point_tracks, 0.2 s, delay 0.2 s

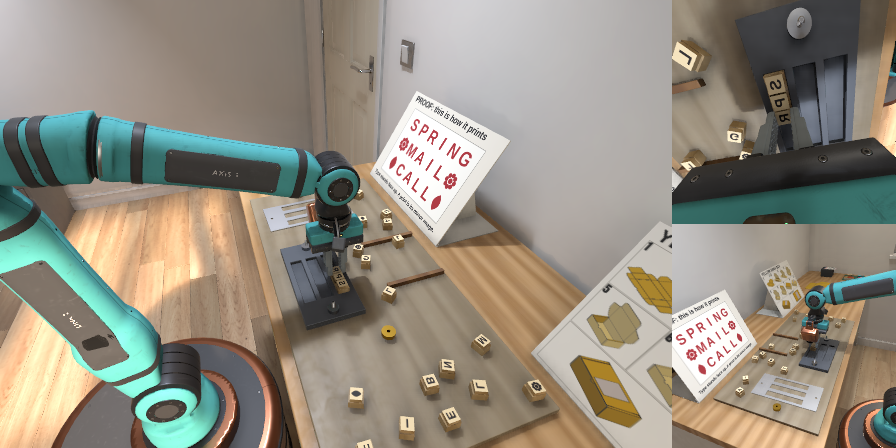R -1 97 807, 2 81 59, -95 21 -25, 19. Camera 1419, -2 -81 -58
0: (333.3, 222.7, 0.737)
1: (342.8, 264.6, 0.812)
2: (326.2, 268.7, 0.802)

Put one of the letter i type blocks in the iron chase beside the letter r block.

0: (333.3, 222.0, 0.735)
1: (346.0, 263.2, 0.812)
2: (322.9, 269.0, 0.799)
